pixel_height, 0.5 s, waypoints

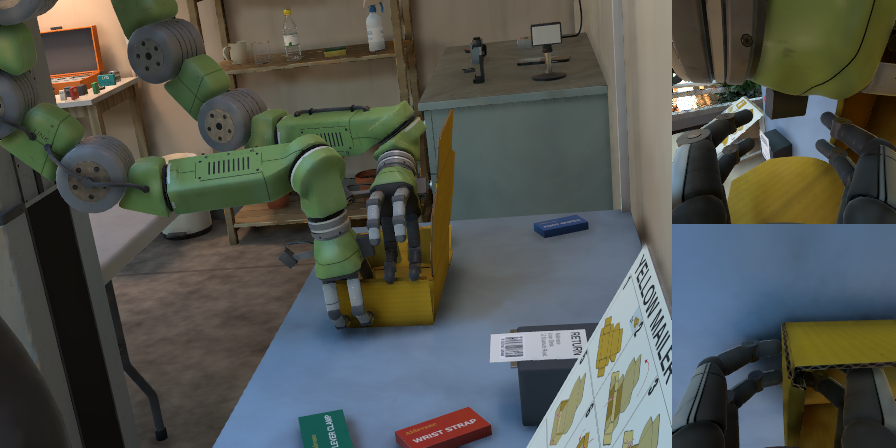R -42 584 1329, 15 99 3, 19 -5 98, 9, tips 19 -9 130, 18 16 131, -18 16 131, -18 -8 131. L 21 470 1289, -12 53 -84, 15 85 51, 75, tips 18 48 145, 18 -43 146, -18 -43 145, -18 47 145. Base. Camera 594, -4 30 95, 99 13 0

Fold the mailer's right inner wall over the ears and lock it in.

R360321010500500500491t500517486i500471480m500470479r500527476 L394260114500501501499t501499500i500499501m500499500r500509499 B500500500
